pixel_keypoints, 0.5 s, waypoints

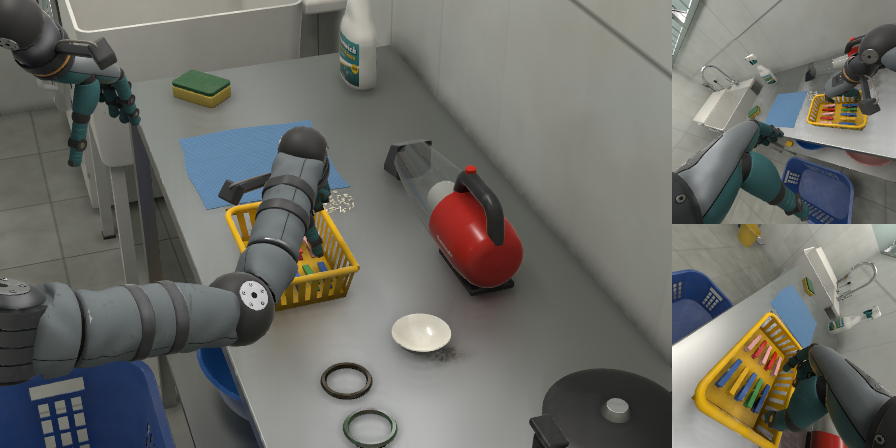R -40 13 1588, 26 77 59, -34 -50 80, 43, tips 15 7 125, 15 86 126, 6 44 74, -10 40 66, -22 39 60. L -294 -111 1416, 0 83 56, -45 50 -74, 96, tips 15 12 123, 21 -106 124, 4 -106 125, -13 -107 122, -28 -104 102. Camera 1820, 0 -83 -56

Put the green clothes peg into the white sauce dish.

R449470522479583523466550520t500500500i500500500m500500500r500500499l500500500 L257238500
